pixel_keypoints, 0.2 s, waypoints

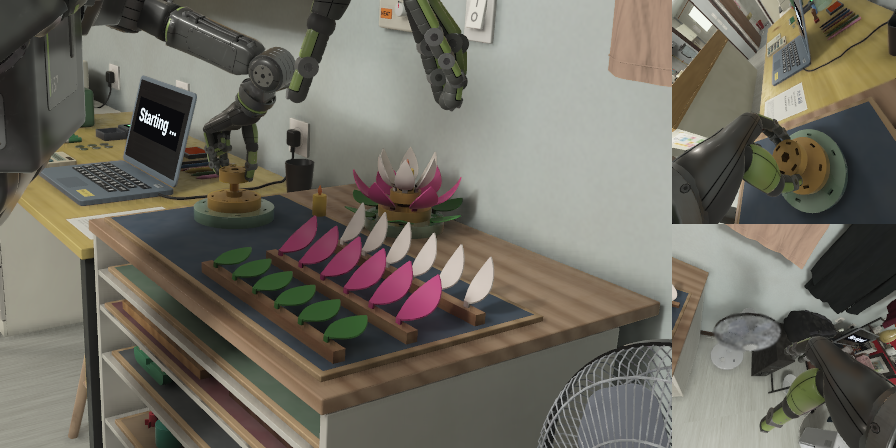R 29 -107 712, -3 96 29, 100 1 8, 96, tips 15 -12 123, 21 106 124, 4 106 125, -13 107 122, -28 104 102. L -187 -98 1636, -4 96 29, 78 22 -59, 50, tips 17 -11 125, 24 -76 126, 6 -76 125, -10 -43 56, -22 -42 51. Base. Camera 493, 4 -95 -29

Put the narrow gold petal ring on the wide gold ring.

R542102500 L398326501408428504387419498t500475496i498513498m500511496r500501500l501501500 B500500500
